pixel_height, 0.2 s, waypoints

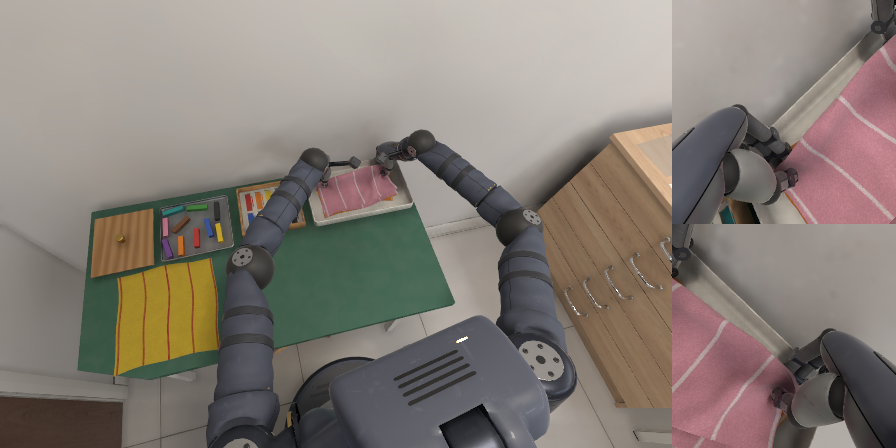R 178 886 667, -2 99 -12, -44 10 89, 0, tips 16 45 122, 21 58 125, 4 57 124, -13 54 121, -28 56 109. L -3 887 621, 8 99 -10, 2 -11 -99, 1, tips 15 -39 124, 21 -55 126, 4 -56 126, -13 -50 122, -27 -53 110. Base. Camera 924, 3 88 47, 100 -3 0

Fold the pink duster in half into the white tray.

R381170038500500500500t500505498i500494498m500497499r500501500l500501500 L324181037500500500499t500499500i500500500m500500500r500499500l500499500 B500500500
